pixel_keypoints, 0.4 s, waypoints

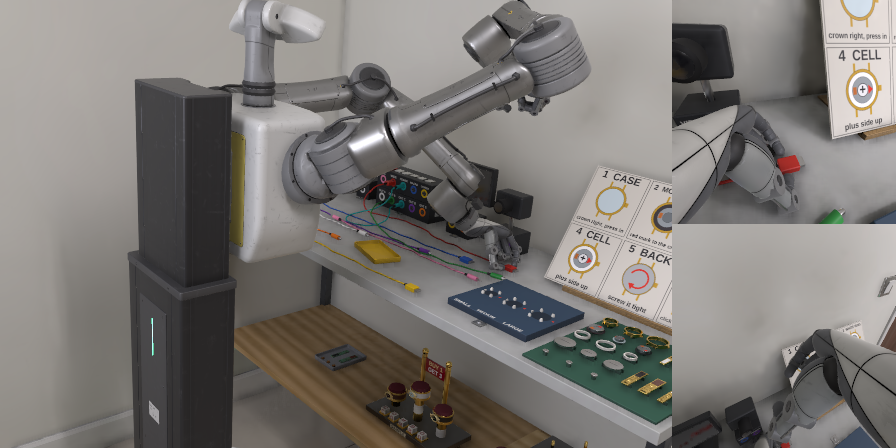R 417 -258 1652, 1 59 81, 99 9 -8, 22, tips 15 24 122, 17 77 124, 7 47 80, -11 44 71. L 427 109 1792, 31 94 -17, -79 15 -59, 16, tips 16 -28 122, 18 -74 123, 7 -47 80, -11 -44 71. Base. Camera 655, 6 -95 -32

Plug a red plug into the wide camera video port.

R692271500671329500692331500t500499500m499500499r500500500 L654498500667566501674563498t501493501i501507501m500500500r500500500 B500500500
